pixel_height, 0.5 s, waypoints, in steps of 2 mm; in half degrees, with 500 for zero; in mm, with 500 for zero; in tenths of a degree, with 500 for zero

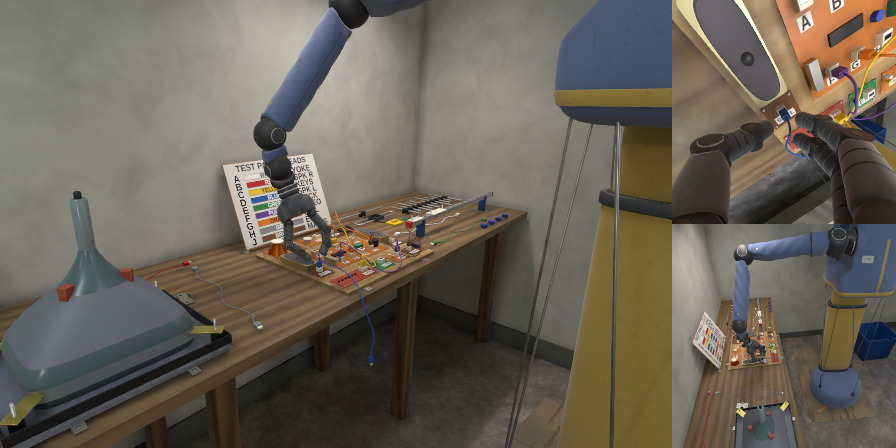R -61 433 1145, 39 91 -14, 90 -34 25, 25, tips 0 -25 176, 15 23 178, -15 23 178. Base. Camera 1232, 0 29 96, 100 0 0

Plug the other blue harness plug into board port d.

R313218449503507499510t500495500i500505500m500505500 B500500500
